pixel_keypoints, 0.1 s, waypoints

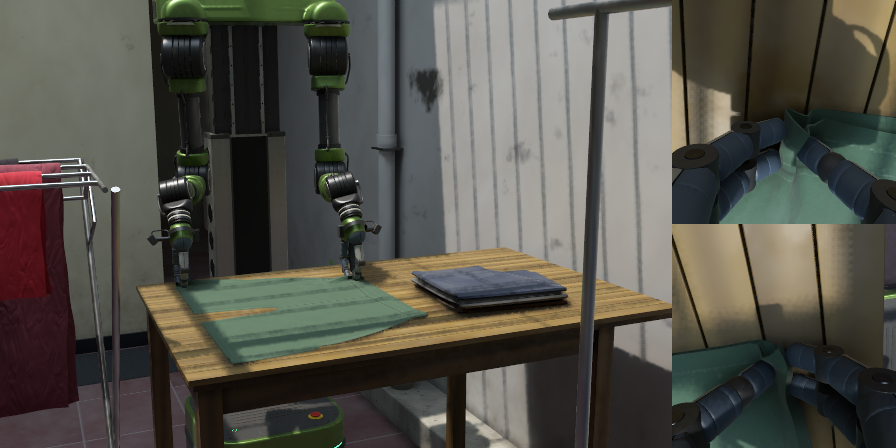R -397 148 2025, 2 98 17, -30 -16 94, 7, tips 0 -14 146, 12 10 147, -12 10 147. L 46 132 2070, 1 98 17, 40 15 -90, 7, tips 0 17 146, 12 -7 148, -12 -8 148. Base. Camera 1328, -1 -98 -18

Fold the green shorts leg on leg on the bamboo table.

R345517500348586502347583499t500500499i500493500m500493500 L516508500517575503515573499t500481492i500514493m500515493 B500500500
